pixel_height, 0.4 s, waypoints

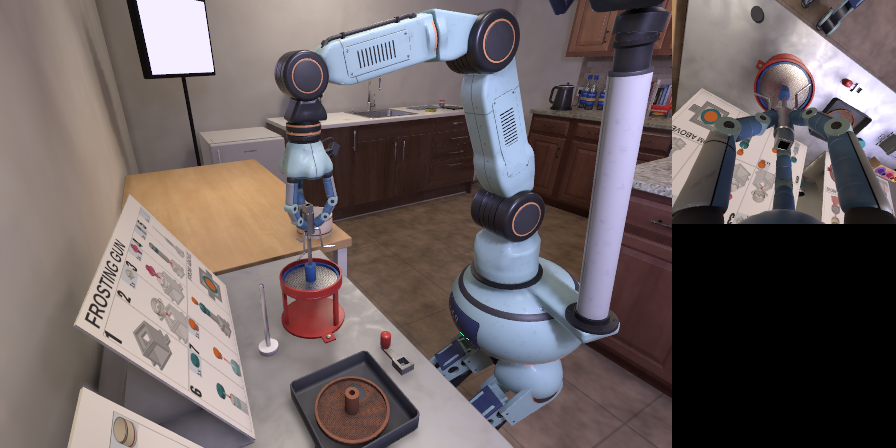R -57 269 610, 0 100 1, 46 1 -89, 16, tips 0 -16 146, 14 8 146, -14 7 146. Base. Camera 498, -1 42 91, 100 2 0

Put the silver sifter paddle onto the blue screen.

R309244176500500500485t500513494i484491490m515491492 B499500500
